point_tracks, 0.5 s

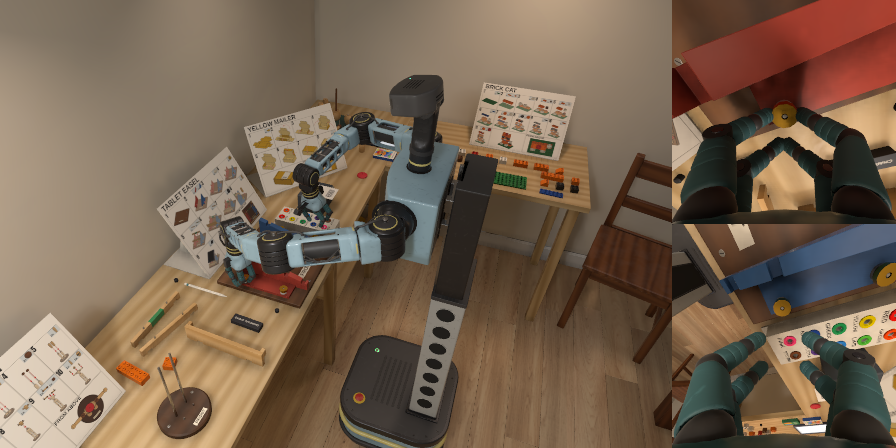R -65 -22 1741, 15 62 77, -78 -40 47, 36, tips 19 -26 131, 19 26 131, -19 26 131, -19 -26 131. L -316 186 1604, -2 77 63, 74 44 -52, 19, tips 20 18 130, 19 -17 130, -19 -5 130, -19 4 130. Base. Camera 1212, 1 -77 -64
0: (310.9, 194.9, 1.648)
1: (323.0, 220.1, 1.727)
2: (311.1, 214.0, 1.754)
3: (0.019, -0.026, 0.131)
4: (0.019, 0.026, 0.131)
5: (-0.019, 0.026, 0.131)
6: (-0.019, -0.026, 0.131)
10: (235.9, 252.4, 1.528)
11: (243.7, 281.9, 1.594)
12: (236.3, 276.0, 1.614)
13: (0.020, 0.018, 0.130)
14: (0.019, -0.017, 0.130)
15: (-0.019, -0.005, 0.130)
16: (-0.019, 0.004, 0.130)
base: (0.000, 0.000, 0.000)

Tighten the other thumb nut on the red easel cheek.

0: (310.8, 194.9, 1.649)
1: (323.0, 220.1, 1.728)
2: (311.1, 214.0, 1.754)
3: (0.019, -0.027, 0.131)
4: (0.019, 0.026, 0.132)
10: (235.3, 251.9, 1.529)
11: (241.4, 280.5, 1.598)
12: (237.6, 276.4, 1.613)
13: (0.019, -0.010, 0.115)
14: (0.019, 0.024, 0.102)
15: (-0.019, 0.032, 0.099)
16: (-0.019, -0.033, 0.098)
